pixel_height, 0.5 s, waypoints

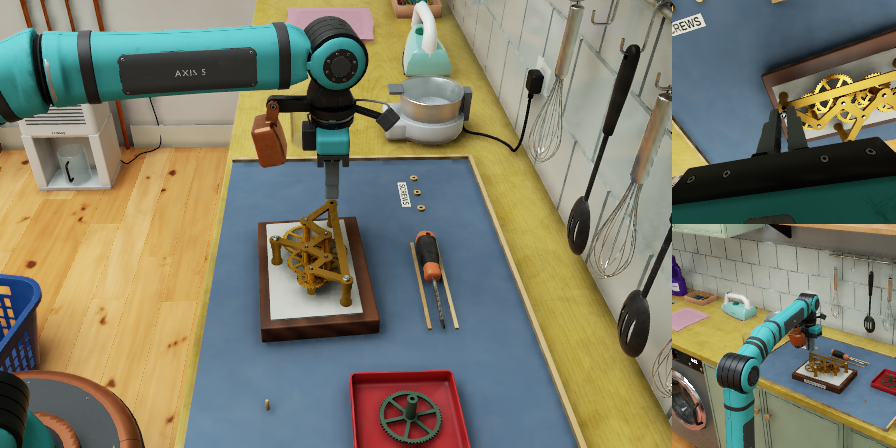R -3 574 848, 0 100 0, 3 0 -100, 9. Camera 694, 0 61 80, 100 -1 0

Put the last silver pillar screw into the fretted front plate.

R331192110500500500497
